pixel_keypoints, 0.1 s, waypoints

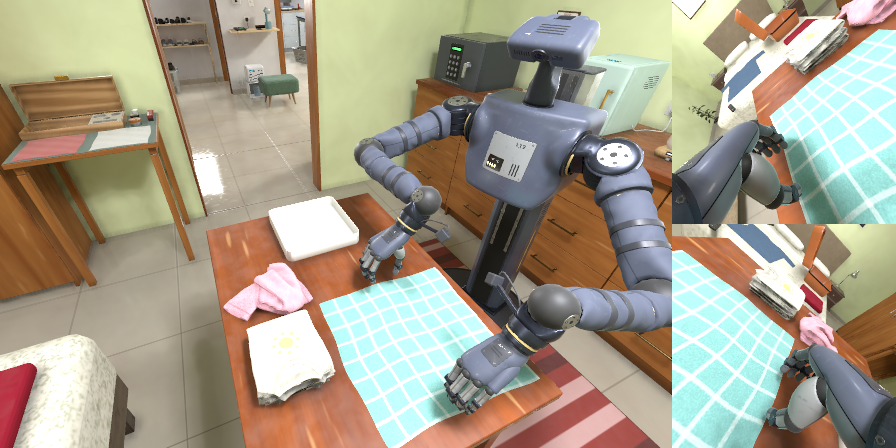R 127 132 864, 0 80 60, -92 24 -31, 56, tips 15 12 124, 21 82 125, 4 82 125, -12 83 122, -28 85 109. L 255 308 630, 1 80 60, 92 -24 30, 55, tips 15 -12 124, 21 -82 125, 4 -82 125, -12 -83 122, -27 -85 109. Base. Camera 679, 0 -80 -60

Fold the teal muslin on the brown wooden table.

R550529513557574510535585513t500500500i500499500m500500500r500500500 L642692517640734513611755516t500500500i500501500m500499500r500500500l500499500 B500500500
